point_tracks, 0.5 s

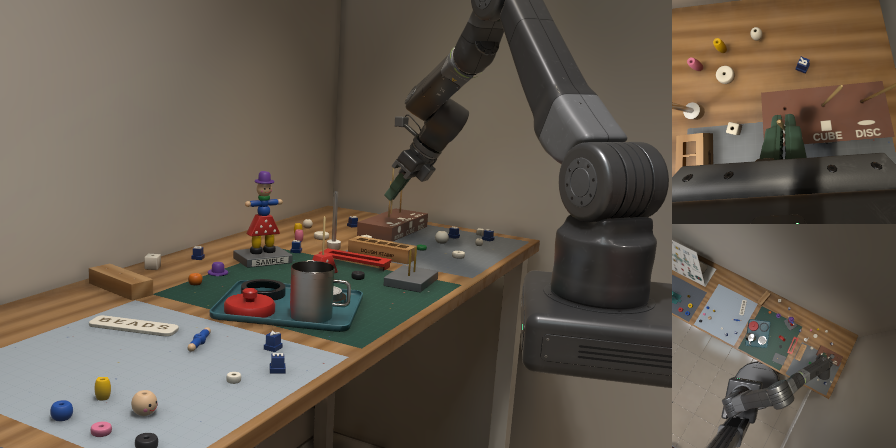R 129 -70 1870, -52 72 46, 52 -17 84, 3. Base. Camera 458, 4 -97 -23
0: (420.2, 153.3, 1.814)
1: (388.5, 193.5, 1.861)
2: (393.0, 192.1, 1.880)
base: (0.000, 0.000, 0.000)

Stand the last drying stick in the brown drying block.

0: (408.4, 157.3, 1.830)
1: (377.6, 196.9, 1.878)
2: (381.6, 195.6, 1.895)
